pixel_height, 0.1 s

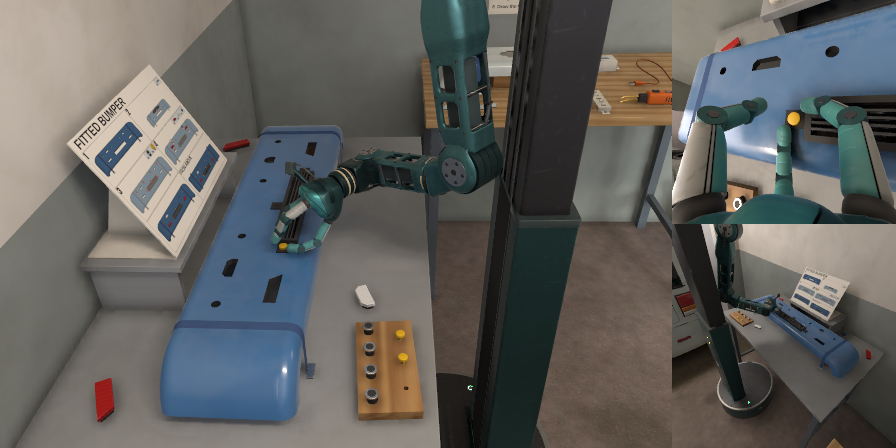R -147 702 987, -72 64 -28, 33 66 67, 39, tips 0 -31 153, 27 16 153, -18 10 150. Base. Camera 845, -3 56 83, 100 6 0

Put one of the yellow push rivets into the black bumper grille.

R284240140500500500510t500502500i499500500m484509504 B500500500
